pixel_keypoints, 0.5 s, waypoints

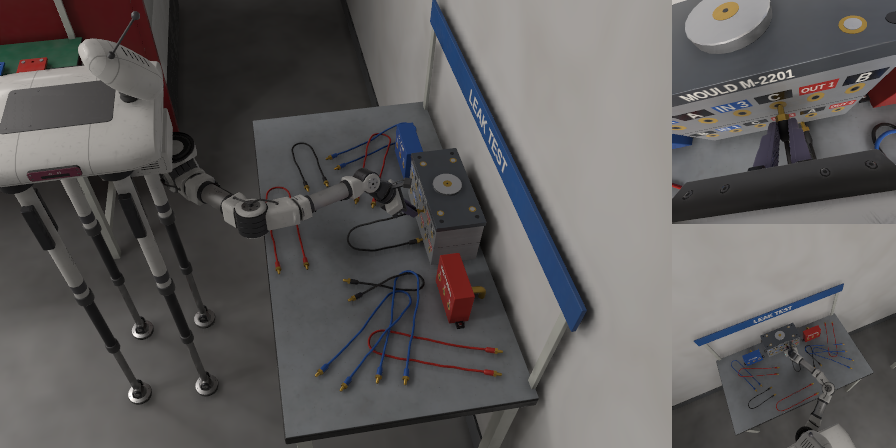R 244 -41 1990, 69 39 61, 15 75 -65, 14. Base. Camera 1621, -2 -64 -76

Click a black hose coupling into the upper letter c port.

R549457500573475498574483502 B500500500
